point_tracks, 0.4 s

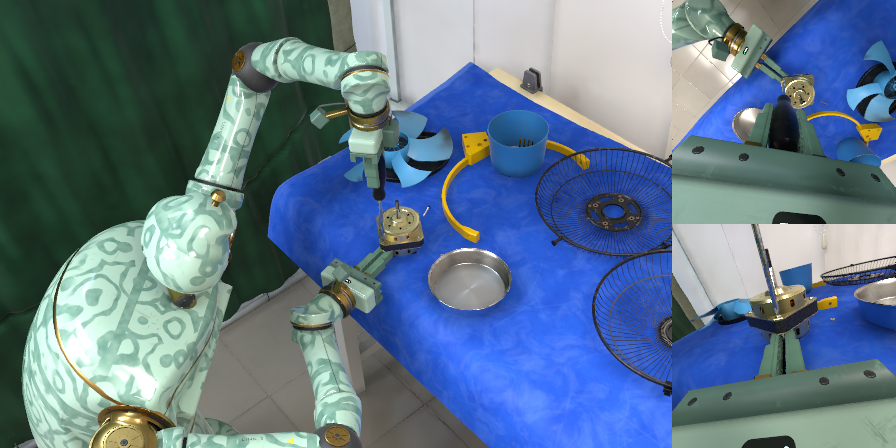R 91 59 1687, 64 -59 49, 76 39 -52, 6. L 70 -88 1544, 12 70 71, 27 -71 65, 29. Camera 1253, -12 -71 -70
0: (342.5, 292.7, 1.629)
1: (377.2, 250.7, 1.694)
2: (387.8, 256.4, 1.681)
10: (368.8, 119.3, 1.460)
11: (378.3, 163.5, 1.560)
12: (371.6, 182.1, 1.528)

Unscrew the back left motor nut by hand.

0: (342.5, 292.6, 1.629)
1: (378.3, 251.2, 1.692)
2: (386.6, 255.5, 1.682)
10: (369.2, 118.2, 1.460)
11: (376.3, 168.3, 1.551)
12: (373.9, 175.9, 1.537)
